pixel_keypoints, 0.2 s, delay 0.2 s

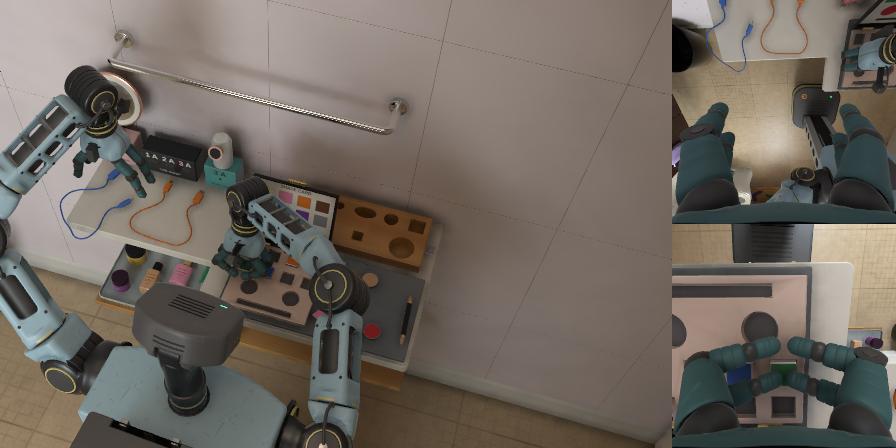R -206 111 1758, -13 76 64, -96 -26 12, 5, tips 19 -10 109, 19 11 108, -19 9 106, -19 -10 106. L -421 -93 1521, -5 58 81, 94 29 -15, 112, tips 19 66 131, 19 -66 131, -19 -66 131, -19 66 131. Base. Camera 1525, 6 -58 -81

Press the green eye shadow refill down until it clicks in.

R409520507413583507400578507t500500501i500500501m500502505r500499503 L267362501310440500248411500 B500500500
